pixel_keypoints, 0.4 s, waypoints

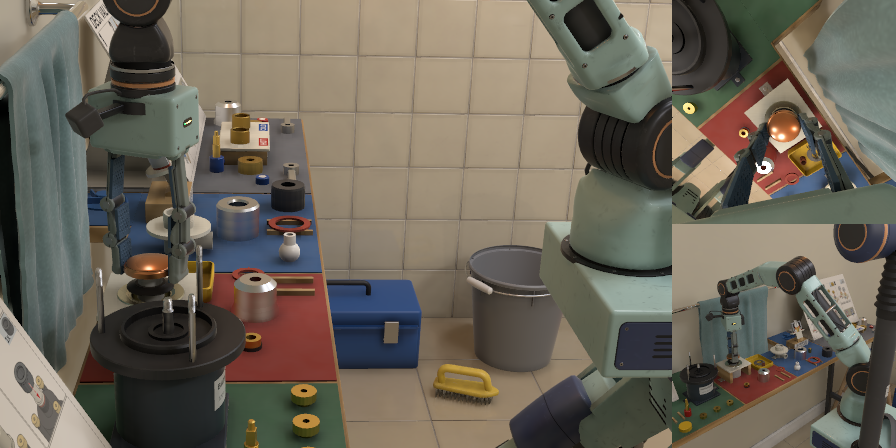R -197 34 1078, -3 93 36, -95 -14 28, 52. Base. Camera 521, 3 -93 -36

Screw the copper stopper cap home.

R309384499351555497277536501
